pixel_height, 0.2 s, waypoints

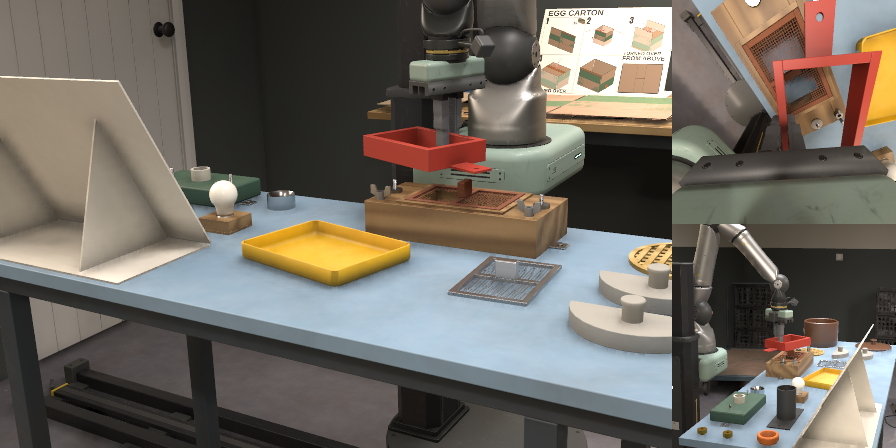R 161 249 1314, 0 100 0, -83 0 -55, 9. Base. Camera 385, -1 28 96, 100 4 0

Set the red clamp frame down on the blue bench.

R413136138500540500491
